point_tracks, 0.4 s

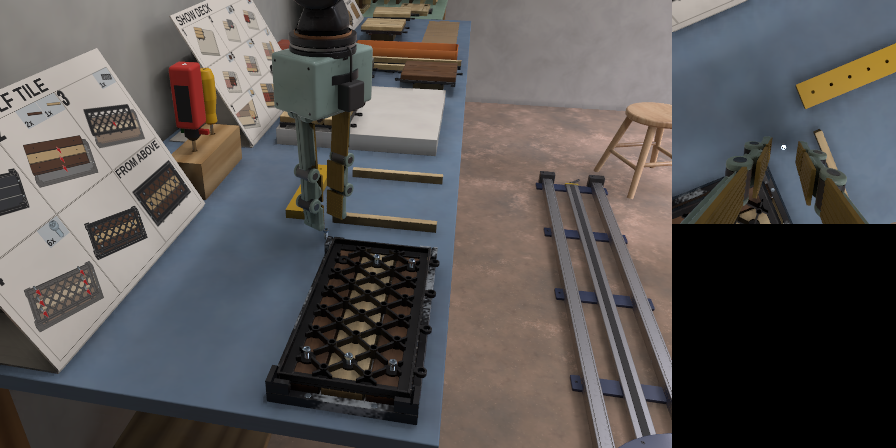R -16 -25 914, 1 87 50, 67 -37 64, 37. Camera 452, -1 -87 -50
0: (323.3, 132.8, 0.854)
1: (311.5, 213.3, 0.896)
2: (336.9, 200.1, 0.932)

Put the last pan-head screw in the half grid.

0: (323.5, 136.6, 0.858)
1: (315.3, 215.0, 0.903)
2: (333.8, 205.2, 0.931)
